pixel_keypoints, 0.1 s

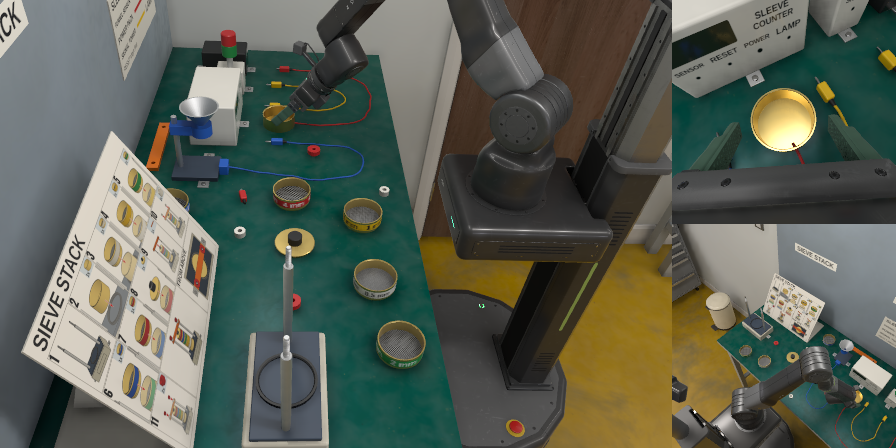R -122 -281 1404, -66 37 66, 35 -62 70, 97. Base. Camera 1602, 6 -73 -68

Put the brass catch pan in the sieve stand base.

R475296510434353510454318509 B500500500
